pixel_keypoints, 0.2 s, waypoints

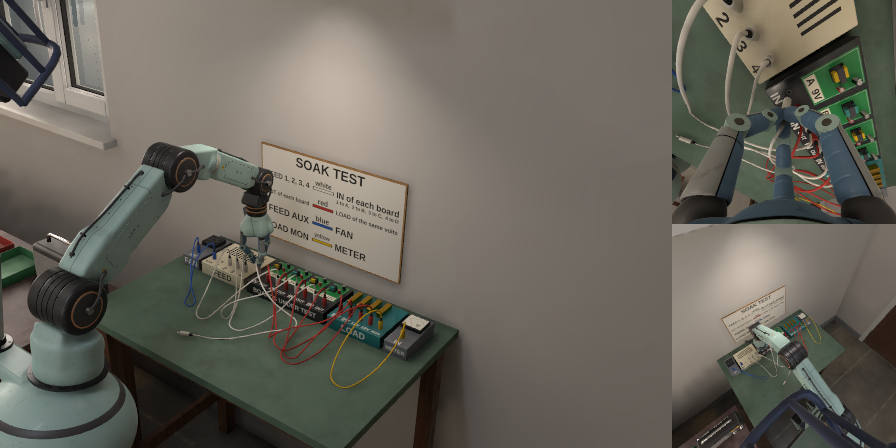R -228 102 2060, -3 89 45, 99 7 -7, 1, tips 0 -8 146, 7 4 146, -10 5 148. Base. Camera 1131, 3 -89 -45

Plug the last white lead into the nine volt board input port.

R420496501419550501423551501t500501499i498500499m505498498 B500500500
